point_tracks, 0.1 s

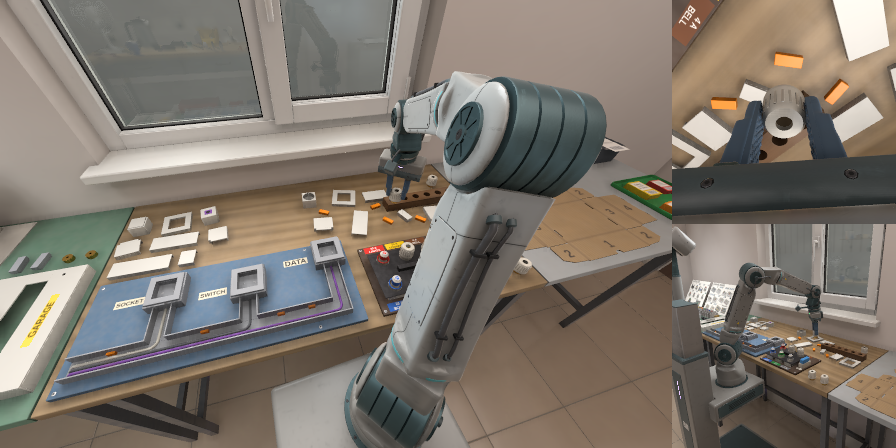R 174 -90 712, 4 65 76, -90 -30 31, 33. Base. Camera 550, 0 -71 -70
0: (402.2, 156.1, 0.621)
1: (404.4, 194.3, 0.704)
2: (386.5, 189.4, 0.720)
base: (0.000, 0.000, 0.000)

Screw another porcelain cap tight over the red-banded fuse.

0: (400.2, 166.9, 0.584)
1: (396.8, 204.3, 0.671)
2: (389.6, 202.3, 0.677)
